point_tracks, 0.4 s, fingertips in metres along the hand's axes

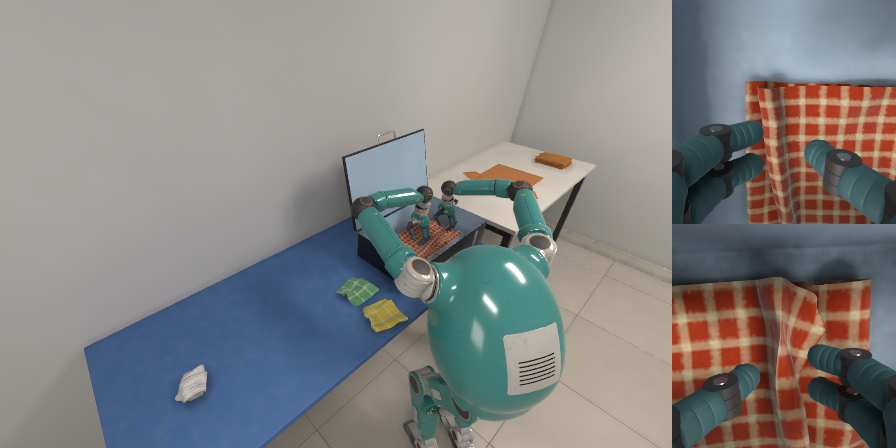R 565 10 1677, 12 77 62, 65 41 -64, 30, tips 0 -24 146, 12 23 146, -12 23 146. L 370 70 1467, 2 83 56, -64 -42 64, 25, tips 0 22 145, 12 -21 146, -12 -21 146. Base. Camera 1011, -1 -83 -56
0: (445.7, 206.4, 1.602)
1: (439.5, 223.0, 1.692)
2: (447.7, 226.9, 1.661)
3 thumb: (0.000, -0.024, 0.146)
4 index: (0.012, 0.023, 0.146)
5 middle: (-0.012, 0.023, 0.146)
10: (419.5, 216.2, 1.400)
11: (412.2, 236.1, 1.482)
12: (420.2, 240.6, 1.453)
13 thumb: (0.000, 0.022, 0.145)
14 index: (0.012, -0.021, 0.146)
15 middle: (-0.012, -0.021, 0.146)
base: (0.000, 0.000, 0.000)

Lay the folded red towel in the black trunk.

0: (444.6, 210.5, 1.615)
1: (438.4, 226.7, 1.706)
2: (446.5, 230.7, 1.675)
3 thumb: (0.000, -0.024, 0.145)
10: (419.5, 216.3, 1.400)
11: (412.1, 236.1, 1.482)
12: (420.1, 240.6, 1.453)
13 thumb: (0.000, 0.021, 0.145)
